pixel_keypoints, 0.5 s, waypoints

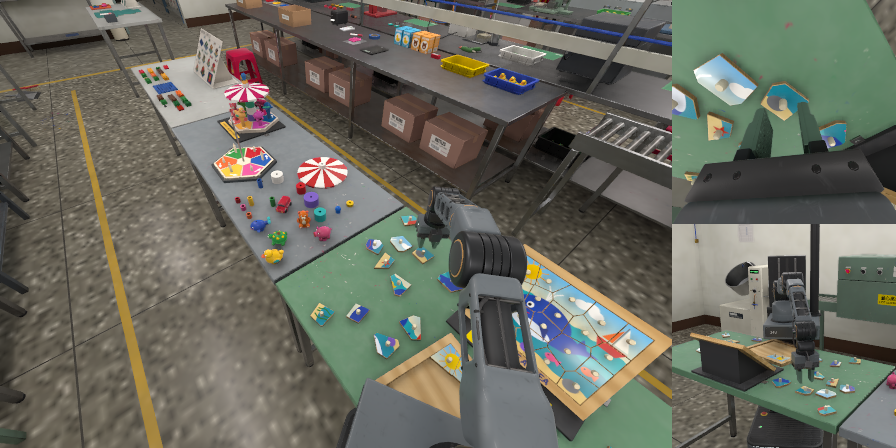R 302 59 912, 0 68 74, 100 4 -3, 34. Base. Camera 776, 0 -68 -74

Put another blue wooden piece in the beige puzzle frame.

R595498531 B500500500
